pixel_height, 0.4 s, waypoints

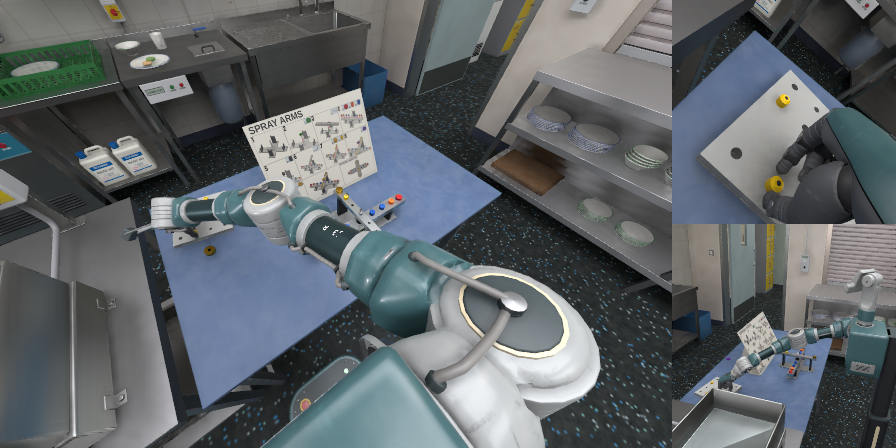R -469 615 410, -1 100 2, -57 -2 82, 8, tips 16 31 125, 15 65 125, 7 43 74, -10 41 66, -21 39 59. Base. Head -35 54. Camera 648, 0 81 58, 100 0 0

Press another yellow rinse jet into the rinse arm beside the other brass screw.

R193230032500500500492t499507500i501493500m500500499r500500499l500500500 B500500500
